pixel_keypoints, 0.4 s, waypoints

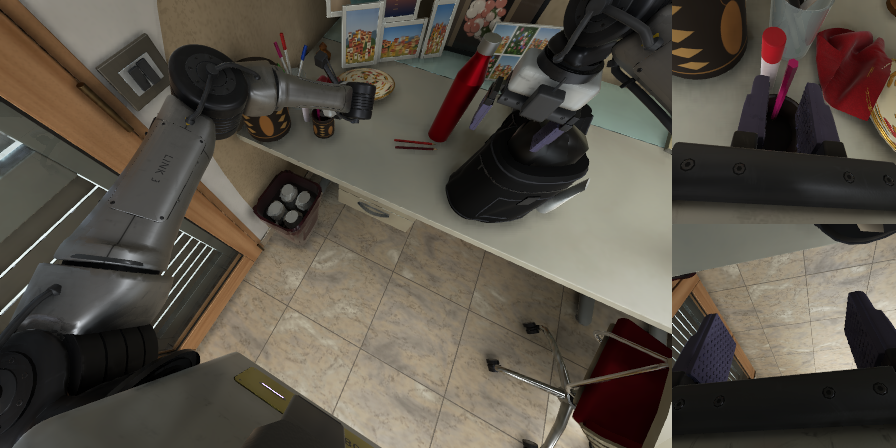R 297 -165 386, 0 38 93, 88 44 -18, 94. L -44 -370 656, -57 -44 69, 76 -60 24, 26. Camera 1311, 0 -38 -93

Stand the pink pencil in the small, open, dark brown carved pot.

R739243500 L526303385508290409484312392
